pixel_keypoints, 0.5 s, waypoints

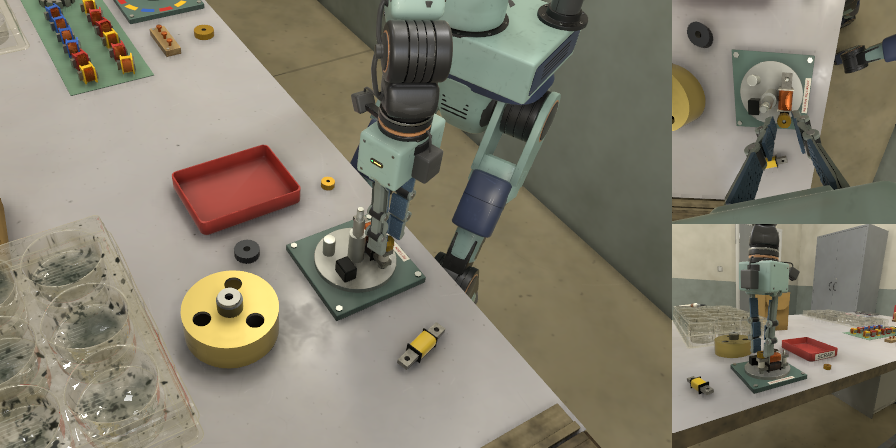R 70 10 933, -6 70 71, 65 -52 56, 29. Base. Camera 755, 5 -70 -71

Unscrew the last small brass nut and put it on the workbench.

R560411499534504519567516480 B500500500
